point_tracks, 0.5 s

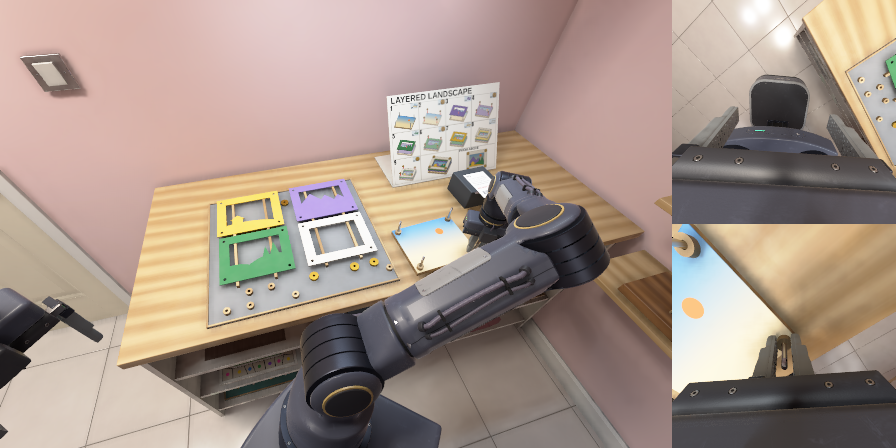R 392 70 829, 0 67 74, 95 23 -20, 16. L -362 191 367, 0 67 74, 43 -67 61, 110. Base. Head -64 48. Camera 692, 0 -67 -74
0: (490.5, 218.6, 0.741)
1: (467.0, 246.2, 0.833)
2: (480.5, 249.4, 0.826)
10: (-47.7, 339.5, 0.278)
11: (93.4, 329.7, 0.406)
12: (-15.0, 433.3, 0.327)
base: (0.000, 0.000, 0.000)
head: (-1.126, 0.833)

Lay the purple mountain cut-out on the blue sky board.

0: (492.1, 215.8, 0.734)
1: (466.0, 243.4, 0.828)
2: (484.1, 247.6, 0.818)
10: (-47.5, 339.3, 0.278)
11: (93.5, 329.5, 0.406)
12: (-14.8, 433.1, 0.328)
head: (-1.123, 0.834)
